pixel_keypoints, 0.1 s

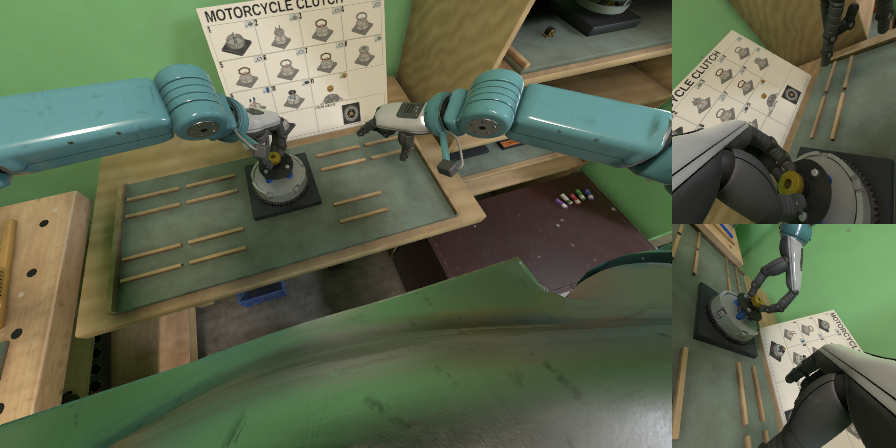R 98 -171 545, -10 17 98, -87 -49 0, 64, tips 15 -7 124, 15 100 125, 7 44 74. L -133 -141 538, -1 47 88, -34 83 -44, 23, tips 15 -28 124, 24 -66 125, 6 -66 125. Base. Camera 530, 0 -46 -89

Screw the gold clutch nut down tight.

R564329500563395500527364500t500500500i500500500m500500499 L422324498432404508441393490t500482495i499507498m500508497 B500500500
